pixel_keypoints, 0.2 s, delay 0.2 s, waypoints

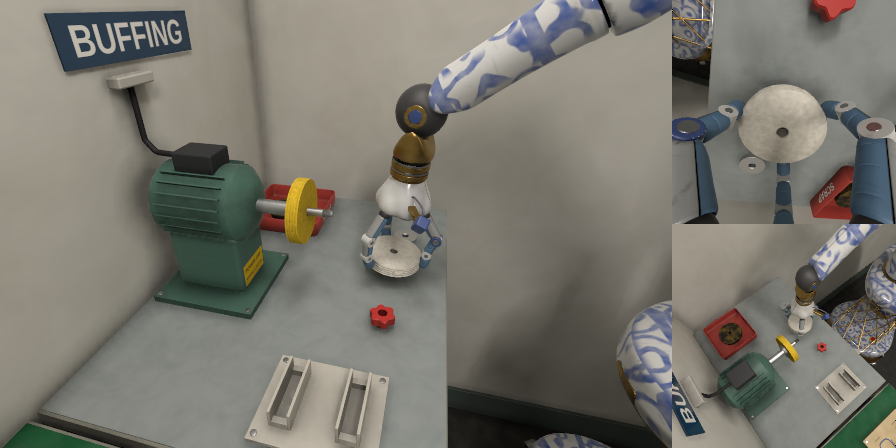R 102 49 665, -8 84 54, -91 -28 30, 93, tips 0 -56 146, 47 27 146, -46 26 147. Base. Camera 427, 0 -86 -51

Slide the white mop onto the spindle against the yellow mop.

R583448441575550474525507440t500523497i469483493m531483493 B499500500
